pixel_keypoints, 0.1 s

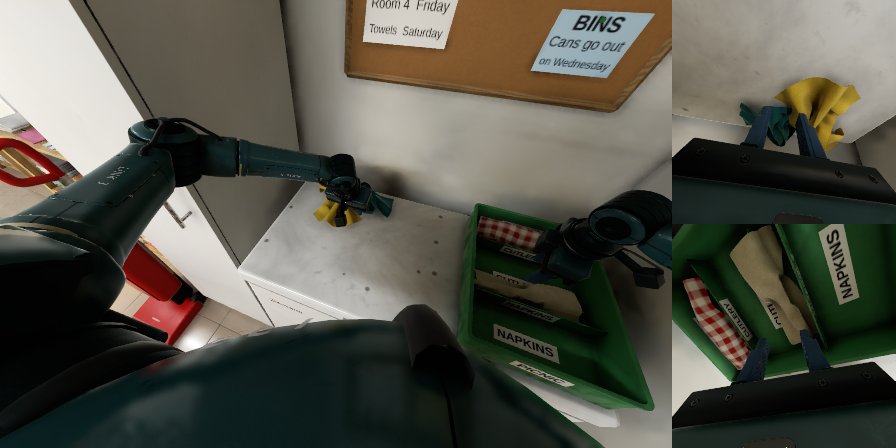R 434 96 500, 13 50 86, -59 73 -34, 44. L 50 -45 688, 18 31 93, -90 -32 28, 35. Base. Camera 582, 0 -66 -75

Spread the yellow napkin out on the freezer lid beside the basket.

R728526494693548490680577501 B500500500
